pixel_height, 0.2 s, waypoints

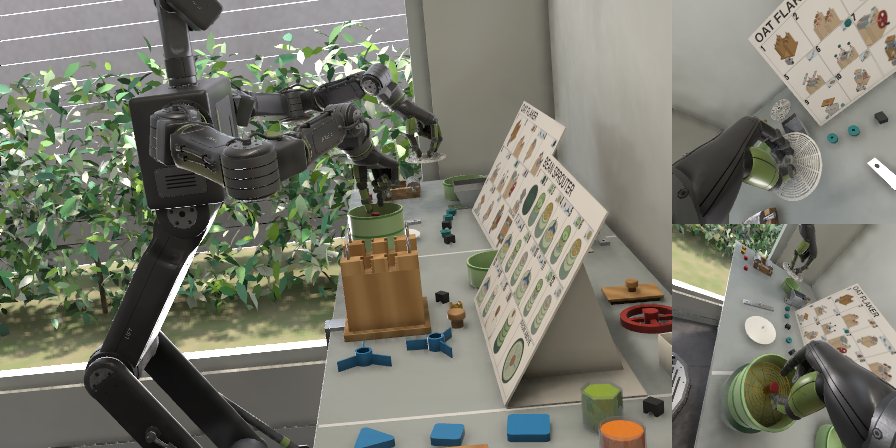R 26 439 1777, 0 100 0, 55 0 84, 17, tips 15 25 125, 15 69 125, 6 43 74, -10 41 66, -21 40 59. L 175 428 2210, -1 100 0, -100 -1 6, 10, tips 14 -33 124, 24 -58 126, 6 -58 125, -10 -43 56, -22 -41 51. Base. Camera 583, -3 26 97, 99 13 0

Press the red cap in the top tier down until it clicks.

R374202144500500500499t500500500i500500500m500500500r500500500l499500500 L419152163500504501490t502489496i499507498m500506497r500500500l501500500 B500500500
